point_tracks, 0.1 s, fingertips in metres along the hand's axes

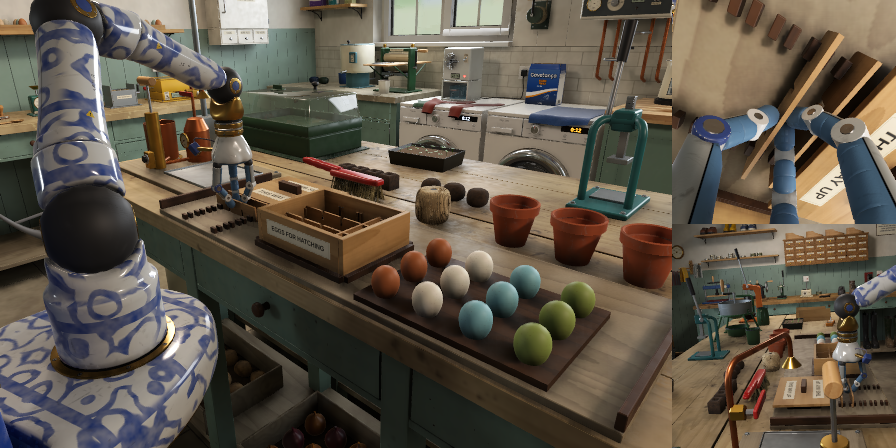R -225 -54 1088, 3 93 37, 71 -27 65, 5, tips 0 -14 147, 9 5 147, -7 5 148. Base. Camera 386, -2 -93 -36
0: (230.0, 146.7, 1.044)
1: (230.8, 200.5, 1.079)
2: (240.3, 197.8, 1.096)
3 thumb: (0.000, -0.014, 0.147)
4 index: (0.009, 0.005, 0.147)
5 middle: (-0.007, 0.005, 0.148)
base: (0.000, 0.000, 0.000)

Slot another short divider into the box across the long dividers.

0: (230.0, 146.8, 1.044)
1: (231.8, 200.3, 1.081)
2: (239.3, 198.2, 1.094)
3 thumb: (0.000, -0.003, 0.142)
4 index: (-0.002, -0.001, 0.141)
5 middle: (0.002, -0.001, 0.141)
